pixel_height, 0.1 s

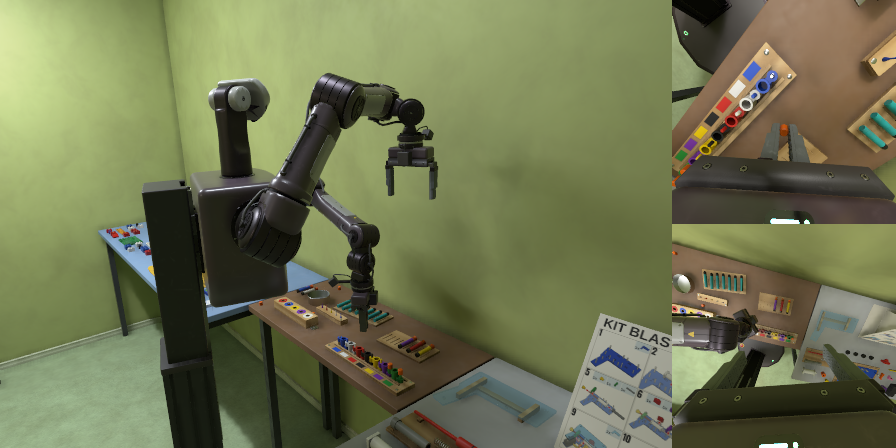R 186 254 1239, 0 100 0, 82 0 -58, 110. L 50 675 1320, 1 100 0, 25 0 97, 12. Base. Camera 741, -1 26 97, 100 5 0

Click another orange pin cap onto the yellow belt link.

R410192487 L368328081500500500488 B500500500
